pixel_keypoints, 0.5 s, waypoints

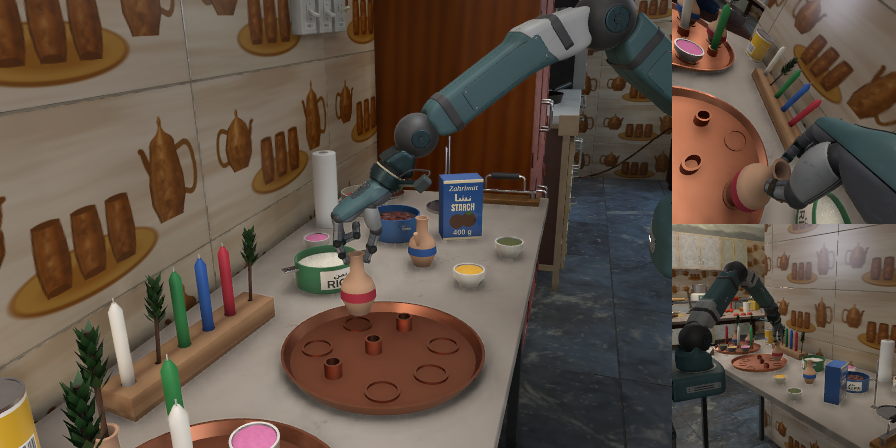R 36 58 1041, 5 95 32, -100 7 -6, 9, tips 17 30 124, 16 64 125, 6 45 63. Base. Camera 529, -5 -95 -32

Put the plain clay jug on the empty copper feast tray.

R514469509522564508512565508t499510498i502491498m500500500
